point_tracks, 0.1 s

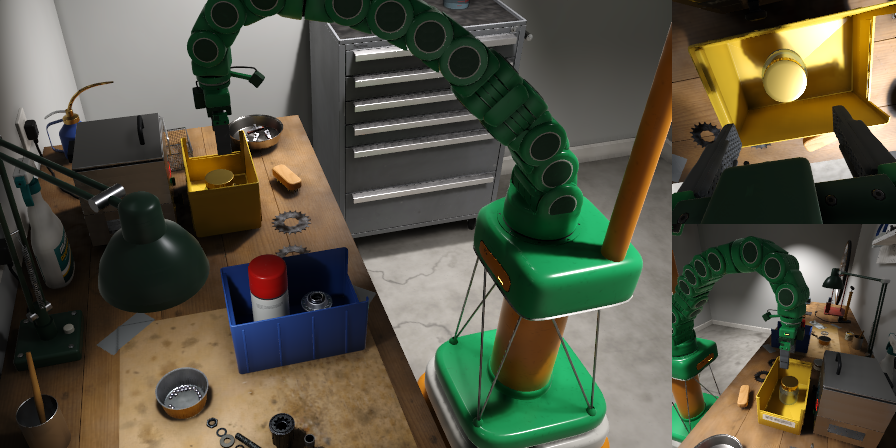R -247 -188 1413, 0 79 61, -24 -59 77, 94. Camera 898, -1 -79 -61
0: (213.9, 84.2, 1.340)
1: (223.4, 148.9, 1.369)
2: (217.6, 123.0, 1.457)

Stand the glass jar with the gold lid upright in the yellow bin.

0: (217.2, 80.9, 1.335)
1: (226.9, 145.9, 1.365)
2: (220.9, 120.1, 1.452)
